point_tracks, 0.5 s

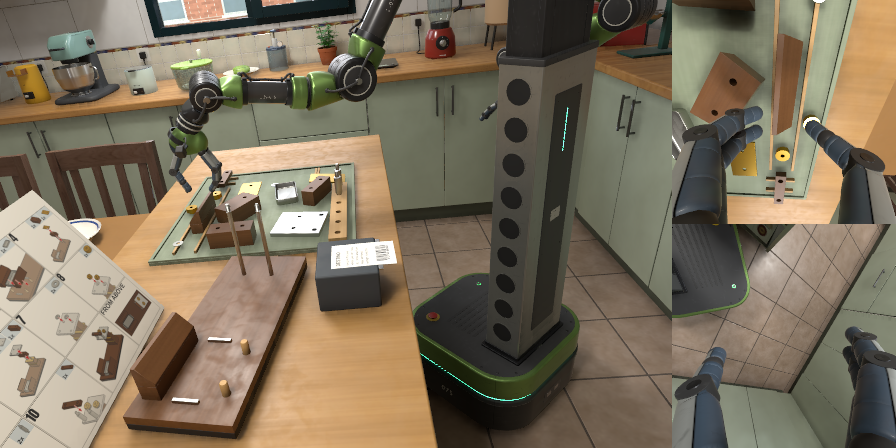R 557 -324 1589, -14 66 74, -58 -66 48, 126, tips 0 -75 146, 12 74 147, -12 74 147. L -338 -96 1169, 12 87 47, -99 8 9, 47, tips 0 33 146, 12 -31 147, -12 -31 147. Base. Camera 1386, -11 -87 -47
0: (514.8, 96.9, 1.500)
1: (516.2, 139.7, 1.554)
2: (484.0, 115.3, 1.624)
3: (0.000, -0.075, 0.146)
4: (0.012, 0.074, 0.147)
5: (-0.012, 0.074, 0.147)
10: (186.5, 138.0, 1.113)
11: (186.4, 185.5, 1.172)
12: (212.3, 183.1, 1.166)
13: (0.000, 0.033, 0.146)
14: (0.012, -0.031, 0.147)
15: (-0.012, -0.031, 0.147)
base: (0.000, 0.000, 0.000)

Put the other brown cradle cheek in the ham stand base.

10: (191.6, 157.2, 1.137)
11: (193.4, 202.5, 1.196)
12: (214.3, 200.6, 1.191)
13: (0.000, 0.025, 0.145)
14: (0.012, -0.025, 0.146)
15: (-0.012, -0.024, 0.147)
